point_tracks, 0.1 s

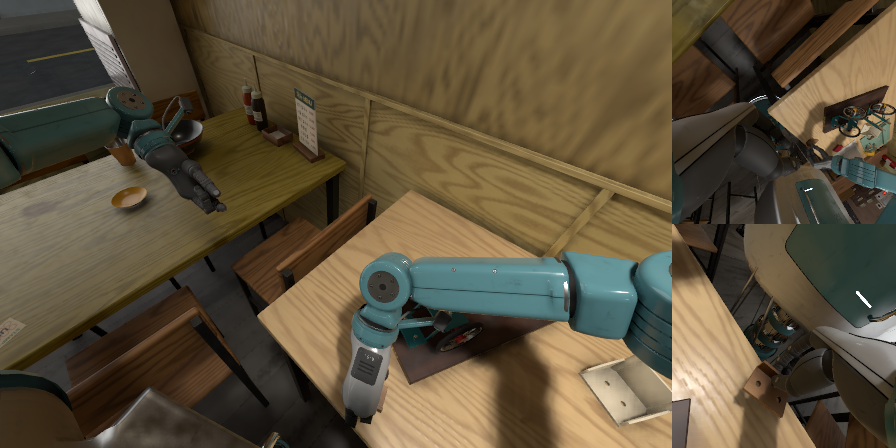R 43 283 449, 0 69 73, -40 66 -63, 0, tips 16 40 124, 24 54 125, 7 55 125. L -211 -44 497, 77 46 -44, 0 -69 -73, 9, tips 15 -30 124, 15 -64 126, 6 -43 74. Base. Head 22 47. Camera 580, 0 -68 -73
0: (368.7, 377.5, 0.362)
1: (364.0, 392.3, 0.456)
2: (359.7, 405.5, 0.443)
3: (0.016, 0.040, 0.124)
4: (0.024, 0.054, 0.125)
5: (0.007, 0.055, 0.125)
10: (180.8, 172.7, 0.550)
11: (213.8, 192.2, 0.487)
12: (218.9, 204.4, 0.508)
13: (0.015, -0.030, 0.124)
14: (0.015, -0.064, 0.126)
15: (0.006, -0.043, 0.074)
base: (0.000, 0.000, 0.000)
head: (0.382, 0.817)

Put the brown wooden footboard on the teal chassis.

0: (379.0, 358.8, 0.375)
1: (372.5, 378.1, 0.467)
2: (367.0, 389.6, 0.456)
3: (0.017, 0.053, 0.119)
4: (0.022, 0.047, 0.122)
5: (0.006, 0.047, 0.121)
10: (180.9, 172.7, 0.550)
11: (213.9, 192.3, 0.487)
12: (218.9, 204.3, 0.508)
14: (0.015, -0.064, 0.125)
15: (0.006, -0.044, 0.074)
